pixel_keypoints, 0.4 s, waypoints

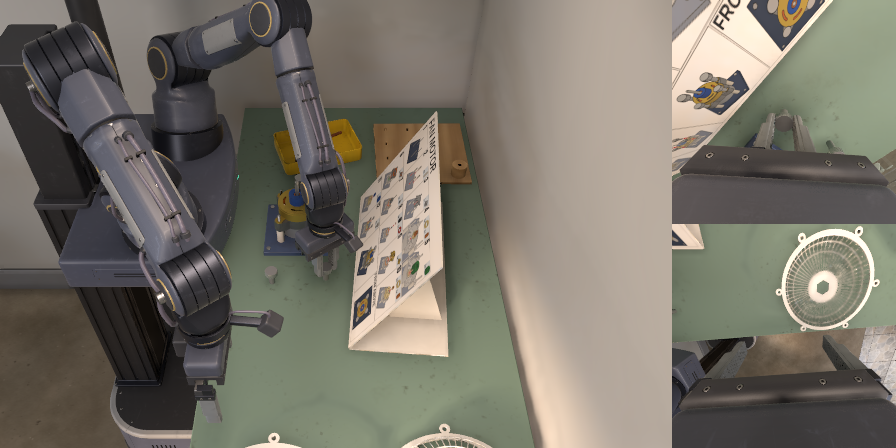R -168 219 937, 0 69 73, 0 73 -69, 110. L -21 88 1349, 0 69 73, -82 41 -39, 24. Base. Camera 1086, 0 -69 -73

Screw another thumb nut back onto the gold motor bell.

R371655500389669500377789500 L483473480482540483486530480 B500500500
